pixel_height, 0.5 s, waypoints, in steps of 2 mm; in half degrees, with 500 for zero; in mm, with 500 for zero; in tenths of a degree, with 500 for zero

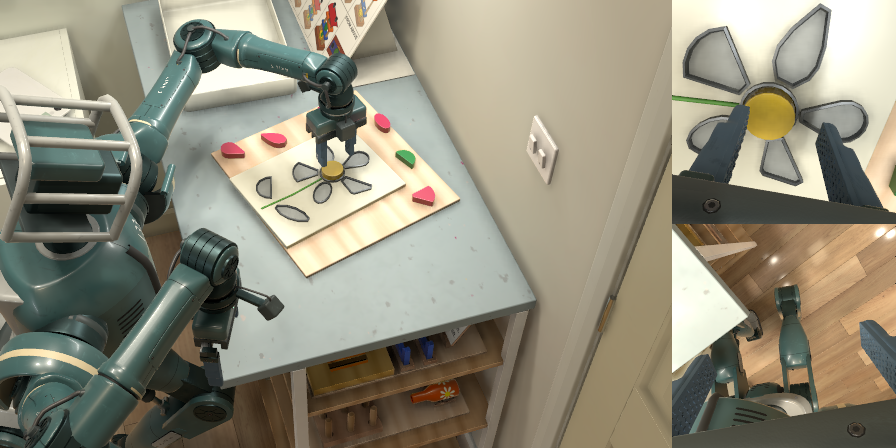R -164 1207 784, 0 100 0, -11 0 -99, 110. L 2 1397 1356, 0 100 -1, 86 1 52, 52. Base. Camera 2321, 0 77 64, 100 0 0

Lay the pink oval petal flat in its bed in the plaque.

R223343557 L383106461501506499497 B500500500
